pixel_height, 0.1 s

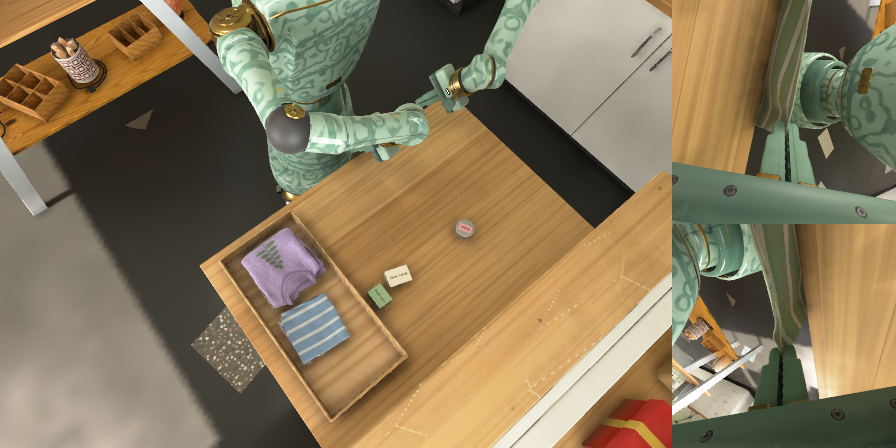R 46 924 560, -55 80 22, 51 54 -67, 2. L 234 926 705, -58 79 19, -52 -54 66, 2. Base. Camera 1011, -1 94 34, 100 1 0

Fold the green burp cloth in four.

R360155074503500503498 L426110072503500502498 B500500500
